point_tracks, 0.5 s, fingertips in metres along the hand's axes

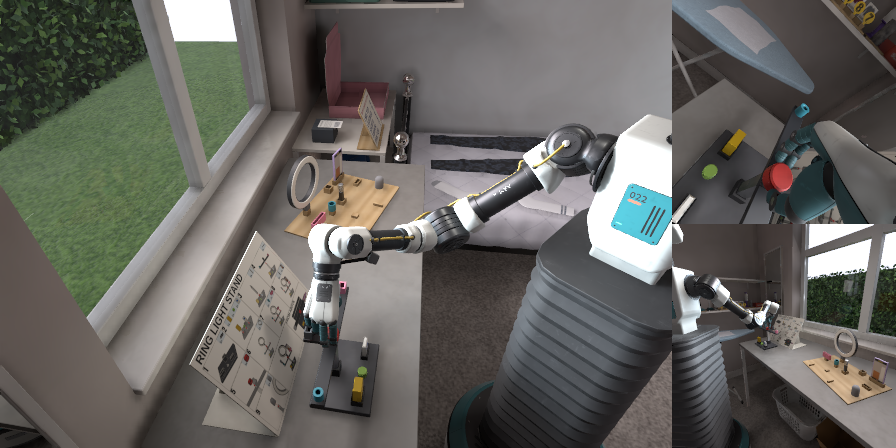R -10 254 996, 4 78 62, -15 62 -77, 33, tips 15 22 124, 24 70 125, 7 71 125, -10 40 66, -21 39 59. Base. Camera 1002, -4 -78 -63
0: (328.1, 297.0, 0.921)
1: (332.6, 322.2, 1.016)
2: (329.0, 340.8, 0.975)
3 thumb: (0.015, 0.022, 0.124)
4 index: (0.024, 0.070, 0.125)
5 middle: (0.007, 0.071, 0.125)
6 ring: (-0.010, 0.040, 0.066)
7 little: (-0.021, 0.039, 0.059)
base: (0.000, 0.000, 0.000)

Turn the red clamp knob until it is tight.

0: (328.1, 297.0, 0.921)
1: (332.2, 326.1, 1.007)
2: (329.7, 336.5, 0.984)
3 thumb: (0.020, 0.066, 0.105)
4 index: (0.021, 0.048, 0.118)
5 middle: (0.005, 0.049, 0.116)
6 ring: (-0.010, 0.040, 0.063)
7 little: (-0.021, 0.039, 0.057)
